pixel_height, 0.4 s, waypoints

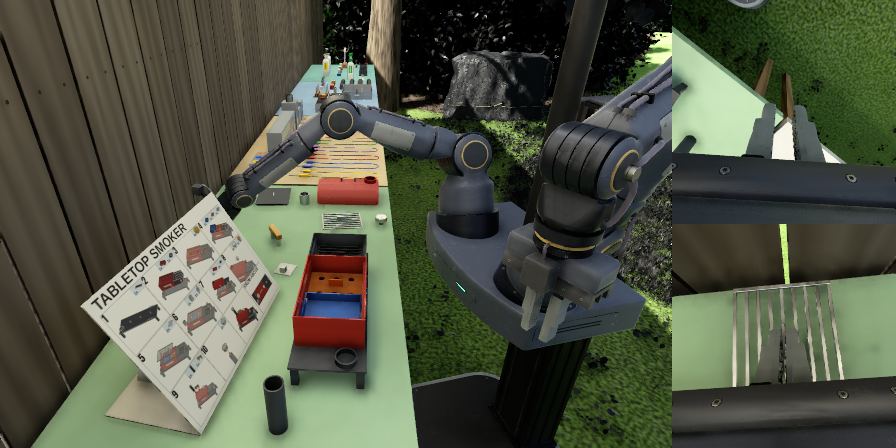R -397 611 999, -67 74 5, 8 0 100, 3. L 257 377 412, 0 100 0, 55 0 -84, 16. Base. Camera 675, 0 48 88, 100 1 0

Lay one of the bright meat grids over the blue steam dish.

R185200198500500500497 L538324298 B500500500
